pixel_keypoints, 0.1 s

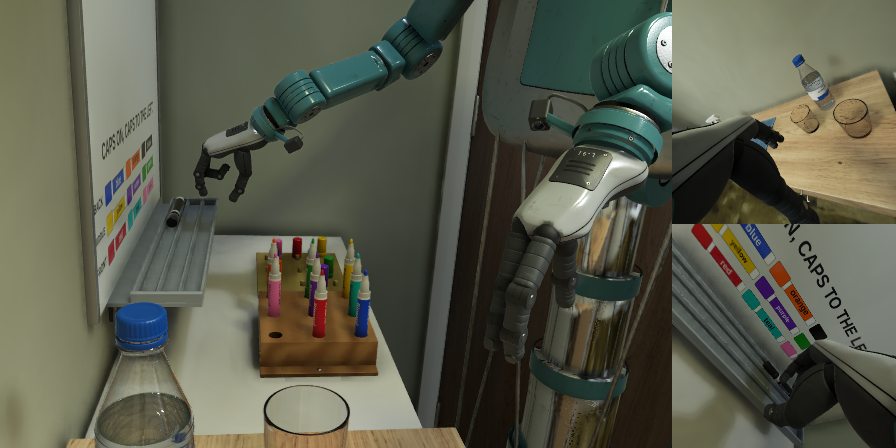R -207 -56 1104, -24 85 47, -97 -18 -16, 22, tips 15 21 124, 15 73 125, 6 43 74. L 161 73 502, -6 95 30, 66 -19 72, 96, tips 15 12 123, 21 -106 124, 4 -106 125. Base. Camera 466, 6 -95 -30

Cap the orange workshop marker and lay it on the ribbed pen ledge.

R414377517420474510394469511t500500500i500500500m500500501 L723415500 B500500500
